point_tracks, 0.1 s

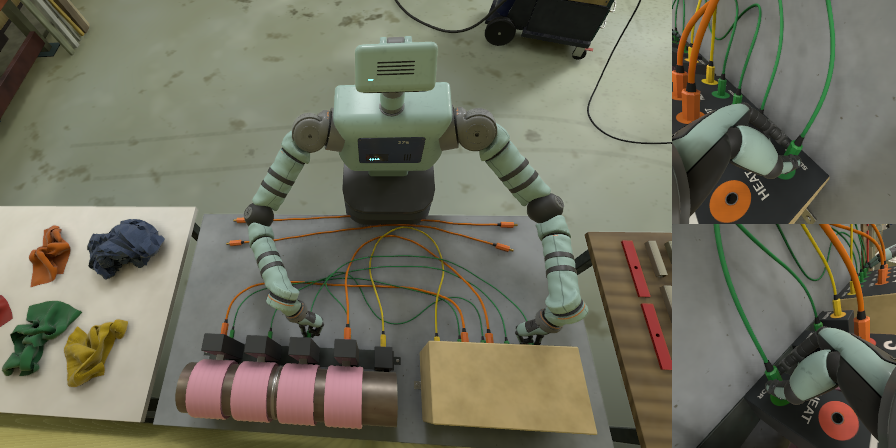R -80 340 1134, -17 79 59, 98 12 13, 4, tips 13 26 104, 13 47 106, 5 38 54. L 562 346 1064, 40 76 51, 88 -16 -44, 3, tips 12 -28 104, 14 -50 105, 6 -37 55. Base. Camera 2059, -9 -45 -89
0: (314.3, 308.2, 1.063)
1: (305.0, 333.3, 1.133)
2: (312.7, 333.9, 1.136)
3: (0.013, 0.026, 0.104)
4: (0.013, 0.047, 0.106)
5: (0.005, 0.038, 0.054)
10: (524.6, 316.6, 1.002)
11: (534.6, 342.9, 1.059)
12: (525.7, 343.1, 1.069)
13: (0.012, -0.028, 0.104)
14: (0.014, -0.050, 0.105)
15: (0.006, -0.037, 0.055)
base: (0.000, 0.000, 0.000)

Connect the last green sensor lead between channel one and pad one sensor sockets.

0: (315.4, 309.5, 1.060)
1: (306.6, 334.5, 1.130)
2: (313.0, 335.1, 1.133)
3: (0.013, 0.038, 0.101)
4: (0.015, 0.036, 0.102)
5: (0.005, 0.038, 0.053)
10: (523.4, 317.7, 1.001)
11: (532.9, 344.0, 1.058)
12: (525.2, 344.1, 1.067)
13: (0.012, -0.038, 0.101)
14: (0.015, -0.041, 0.102)
15: (0.006, -0.037, 0.054)
